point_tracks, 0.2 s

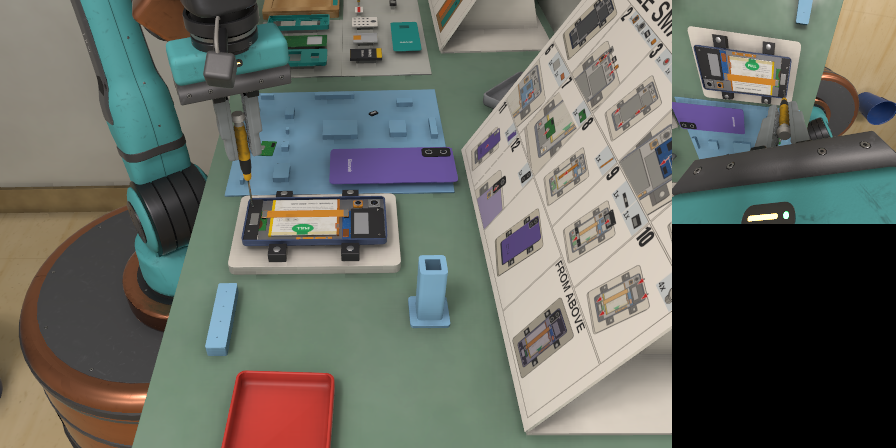R -101 -86 691, 4 75 66, -94 24 -22, 15. Camera 1364, -3 -75 -66
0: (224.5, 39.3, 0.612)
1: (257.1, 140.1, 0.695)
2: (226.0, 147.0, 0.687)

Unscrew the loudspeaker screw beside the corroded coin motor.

0: (224.3, 37.2, 0.609)
1: (250.4, 140.1, 0.690)
2: (232.2, 143.9, 0.686)
